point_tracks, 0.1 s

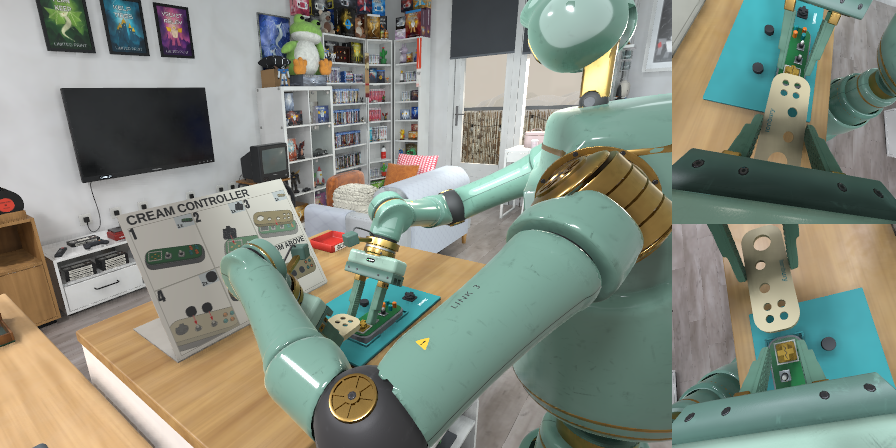R 51 178 785, -28 95 -11, -77 -16 62, 36. L -25 191 697, 43 60 67, 77 14 -62, 57. Base. Camera 1317, -4 -95 -29
0: (377.7, 254.8, 0.798)
1: (372.9, 317.9, 0.768)
2: (349.7, 309.4, 0.803)
10: (285.3, 300.1, 0.617)
11: (337.9, 339.9, 0.673)
12: (304.8, 326.0, 0.721)
base: (0.000, 0.000, 0.000)

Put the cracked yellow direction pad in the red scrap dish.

0: (377.4, 258.4, 0.801)
1: (372.6, 321.4, 0.770)
2: (349.5, 312.7, 0.805)
10: (285.3, 300.1, 0.617)
11: (335.6, 338.9, 0.676)
12: (306.8, 326.8, 0.718)
